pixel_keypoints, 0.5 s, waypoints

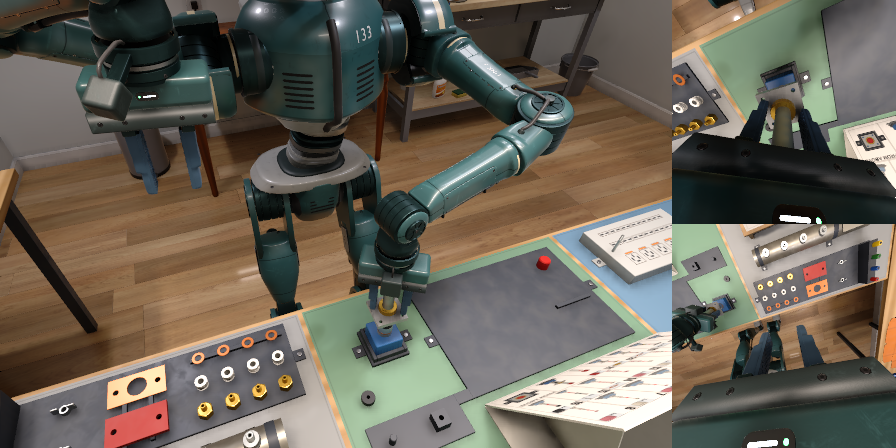R -181 -51 456, -5 74 67, -96 15 -24, 36. L 95 143 736, 0 74 68, 98 15 -16, 43. Base. Camera 1539, 0 -74 -68

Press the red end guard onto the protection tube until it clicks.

R309270500363426499311434500 L561517447572596453536587453 B500500500
